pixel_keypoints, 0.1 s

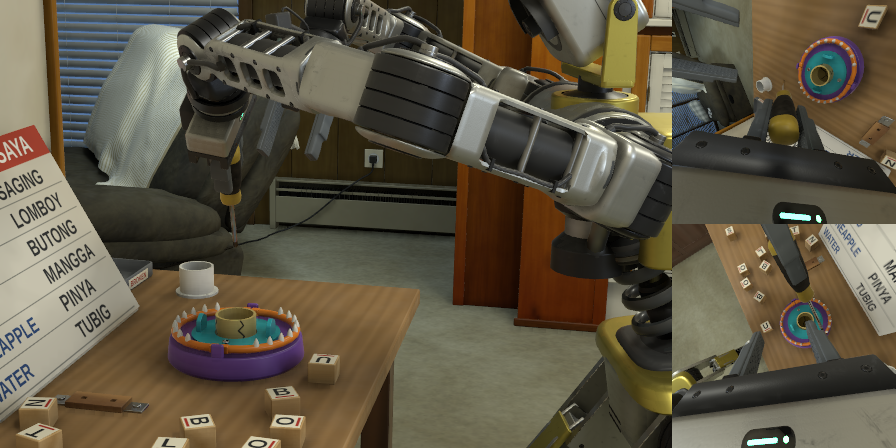R -59 -97 1393, -26 91 -31, -89 -11 44, 58. L -129 -64 1326, 0 59 80, -25 78 -58, 32. Base. Camera 522, 1 -97 -25

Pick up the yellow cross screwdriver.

R507294493489424500453413506 L385307504381433502403404496 B500500500
